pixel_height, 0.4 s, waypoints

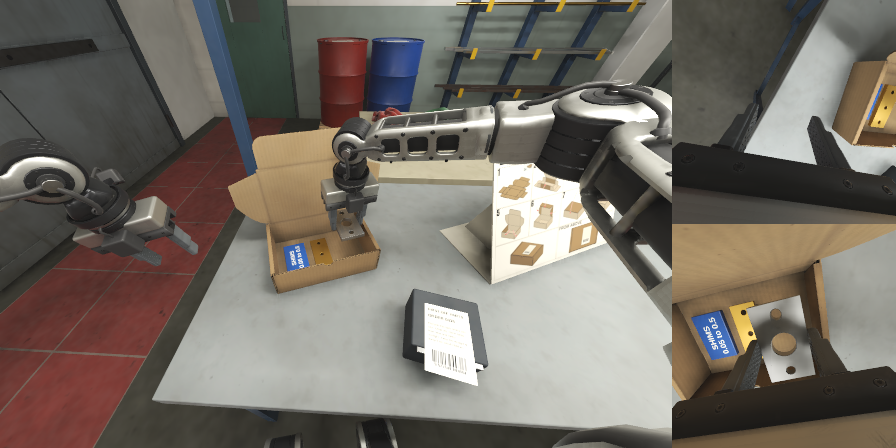R 25 370 393, -2 99 11, 96 -1 29, 56. L -312 338 271, 12 97 20, 95 -17 25, 61. Base. Head -8 44. Camera 479, 0 69 72, 100 0 0

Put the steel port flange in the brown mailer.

R345239042500500500490 L172252140 B500500500 E500500
